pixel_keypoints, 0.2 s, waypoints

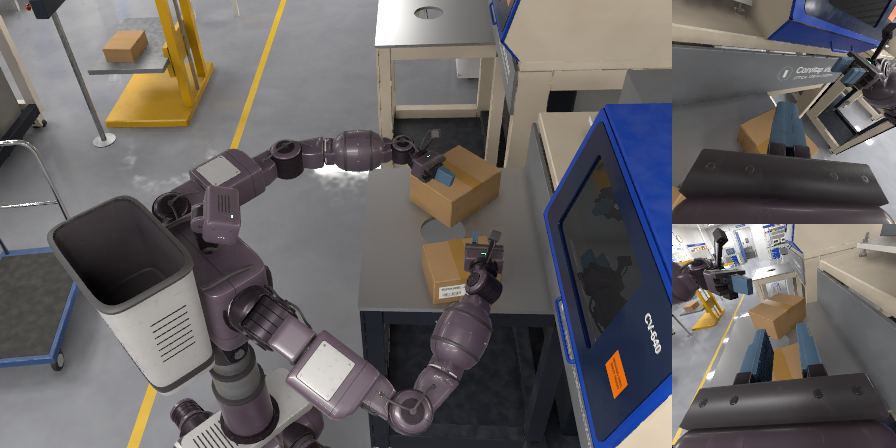R 385 36 1667, 16 -68 72, 98 6 -17, 30. L 328 -130 1847, 74 53 -40, -64 41 -65, 0. Camera 1500, -8 -73 -68

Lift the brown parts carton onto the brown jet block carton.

R645578510636527510655529510 L579410509609443508614438511
